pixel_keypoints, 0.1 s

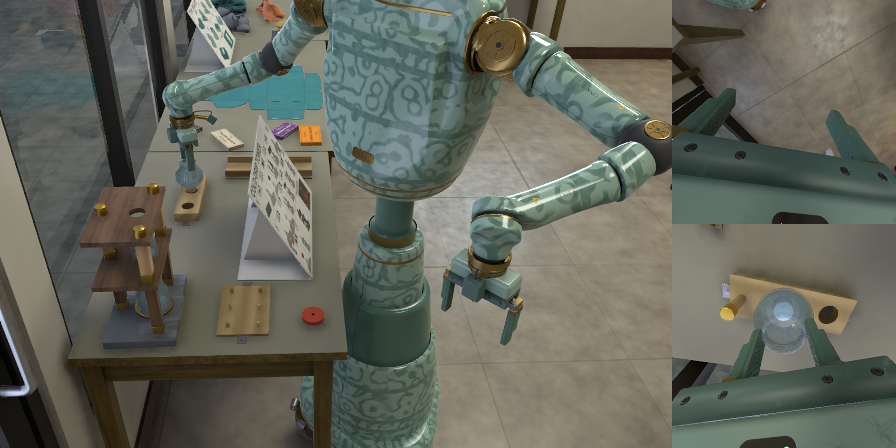R -437 -182 1837, -2 82 57, 47 51 -72, 49. L 245 168 1093, -3 82 58, 74 40 -53, 110. Base. Camera 1051, 3 -82 -58

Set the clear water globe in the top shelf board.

R344336482347386481352399484 L649562500 B500500500
